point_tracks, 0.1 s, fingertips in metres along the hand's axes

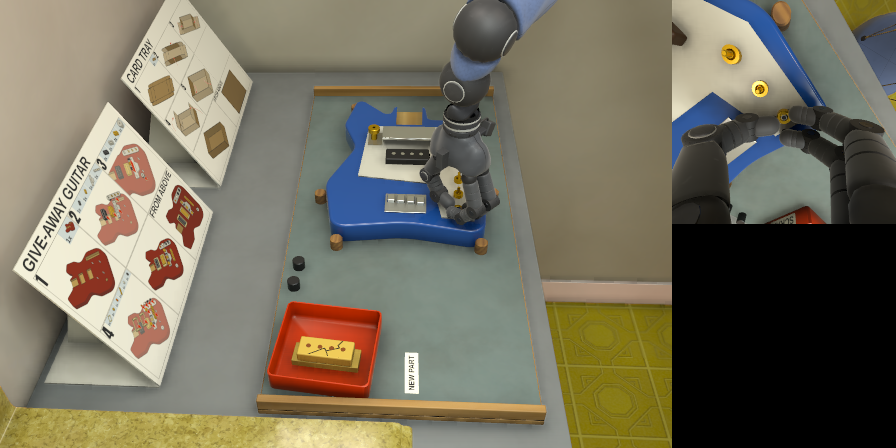R 212 -23 1283, 5 74 66, 65 48 -59, 4, tips 0 -17 159, 15 15 161, -15 6 158. Base. Camera 911, -5 -74 -67
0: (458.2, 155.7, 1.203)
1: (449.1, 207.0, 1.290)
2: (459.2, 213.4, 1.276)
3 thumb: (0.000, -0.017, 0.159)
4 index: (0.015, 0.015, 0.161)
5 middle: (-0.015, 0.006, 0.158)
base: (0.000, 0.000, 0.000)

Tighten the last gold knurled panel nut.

0: (457.2, 155.6, 1.204)
1: (450.1, 206.8, 1.291)
2: (456.4, 213.2, 1.277)
3 thumb: (0.000, -0.009, 0.154)
4 index: (0.015, 0.005, 0.156)
5 middle: (-0.015, 0.004, 0.157)
